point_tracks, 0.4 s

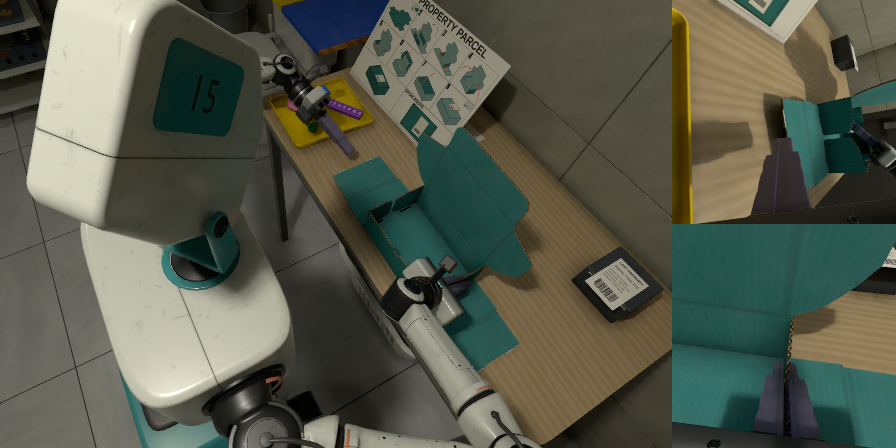R 280 130 948, 64 -1 77, 49 78 -39, 3. L 33 -194 1116, 65 75 13, 29 -8 -95, 0. Base. Camera 891, 5 -53 -85
0: (437.2, 288.9, 0.855)
1: (458.9, 277.5, 0.952)
2: (465.1, 286.0, 0.943)
10: (317.4, 112.2, 1.100)
11: (348.8, 147.5, 1.106)
12: (346.3, 149.4, 1.125)
base: (0.000, 0.000, 0.000)

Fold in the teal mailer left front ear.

0: (440.6, 291.3, 0.846)
1: (461.1, 277.4, 0.944)
2: (466.3, 285.3, 0.937)
10: (319.5, 115.9, 1.093)
11: (351.2, 151.3, 1.100)
12: (348.7, 153.2, 1.119)
